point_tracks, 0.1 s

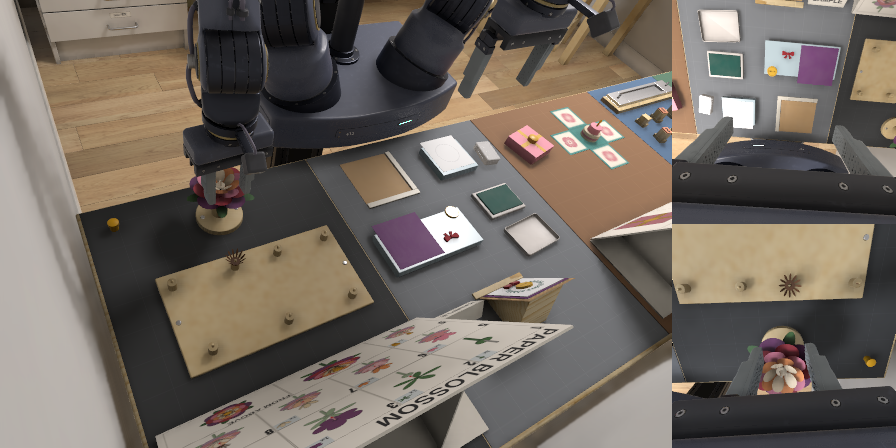R -163 -52 719, -20 60 78, -83 32 -45, 45. L 238 -210 704, -20 60 77, -86 27 -43, 110. Base. Camera 677, 20 -61 -77
0: (228.7, 129.0, 0.626)
1: (246.6, 182.6, 0.734)
2: (206.1, 194.8, 0.704)
10: (539.1, 2.6, 0.612)
11: (463.4, 87.2, 0.676)
12: (526.6, 74.7, 0.732)
base: (0.000, 0.000, 0.000)

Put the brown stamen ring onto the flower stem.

0: (236.5, 156.4, 0.607)
1: (252.1, 206.9, 0.715)
2: (213.4, 222.7, 0.684)
